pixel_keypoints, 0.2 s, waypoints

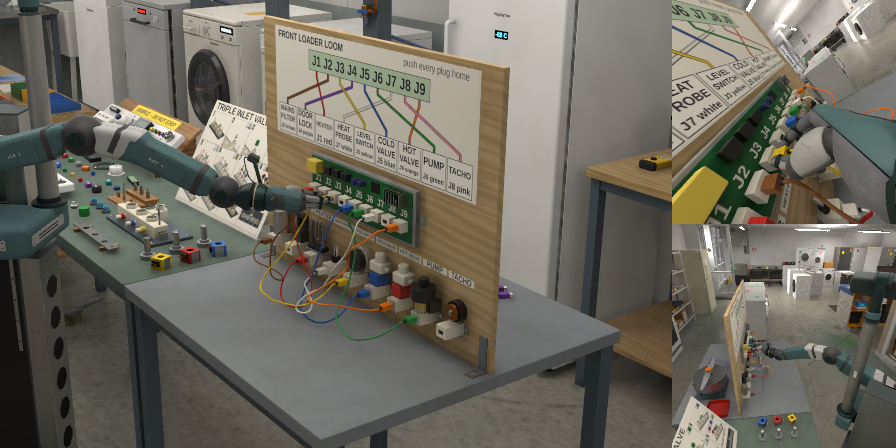R -26 -64 2408, 86 -6 51, 50 33 -80, 2, tips 14 37 123, 16 62 125, 6 45 62. Base. Camera 995, -1 -94 -33

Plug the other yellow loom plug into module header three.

R444465499488460498490463501t504520492i504476491m500500500 B500500500
